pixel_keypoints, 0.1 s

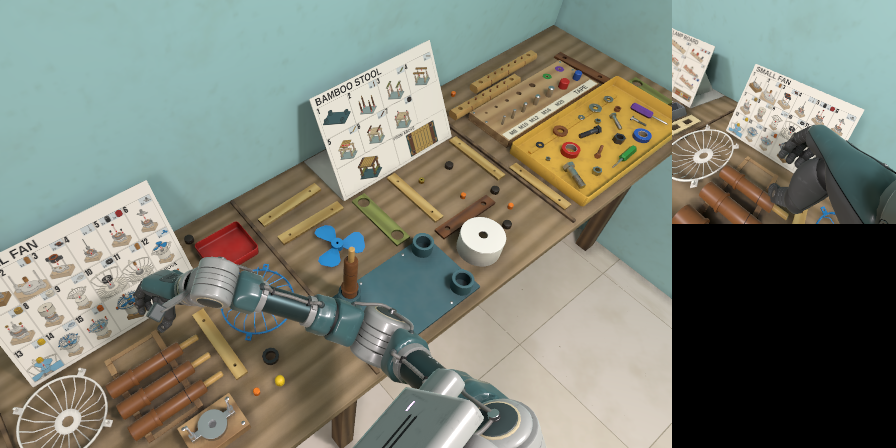R -355 181 1066, -34 72 61, -73 -61 31, 38, tips 15 21 124, 21 73 125, 4 73 125, -13 74 122, -28 76 109. Base. Camera 1181, 0 -61 -80

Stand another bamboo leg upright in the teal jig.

R323579498324655498306625498t500500500i500500500m500500500r500500500l500500500 B500502500
